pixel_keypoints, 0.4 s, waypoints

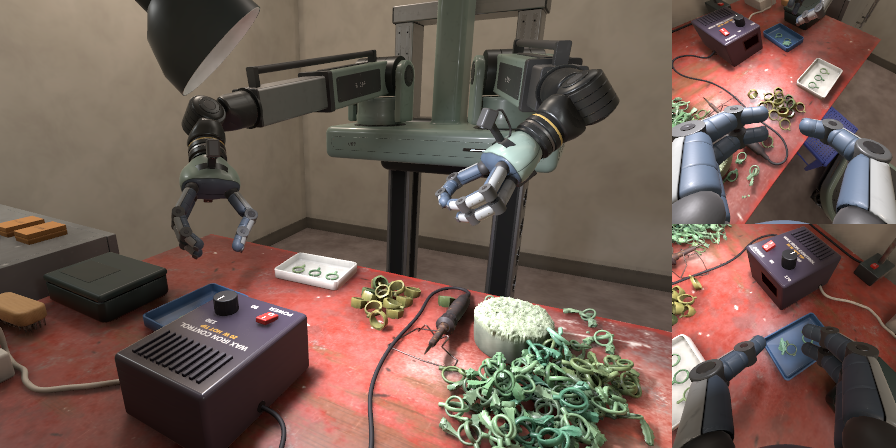R -171 27 587, 23 85 -47, -91 2 -42, 40, tips 0 -29 145, 12 28 147, -12 28 147. L 158 -20 587, -77 63 9, -13 -30 94, 30, tips 0 24 130, 12 -23 131, -12 -23 130. Camera 1048, -2 -95 -31

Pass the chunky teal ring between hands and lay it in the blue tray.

R370382552395472555358471560t500500500i500500500m500500500 L675398500603472497614484504t500500500i500500500m500500500
